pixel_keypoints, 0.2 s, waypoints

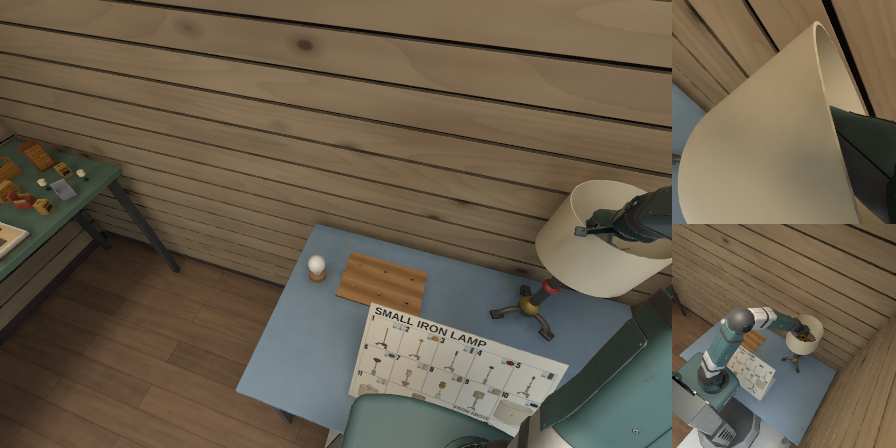R 586 55 721, 21 72 66, 39 -68 62, 63, tips 15 8 124, 24 86 125, 6 86 125. Base. Camera 1693, 0 -63 -78

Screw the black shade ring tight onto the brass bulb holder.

R774475500756552505752517495t500506500i500495500m500495500 B500500500
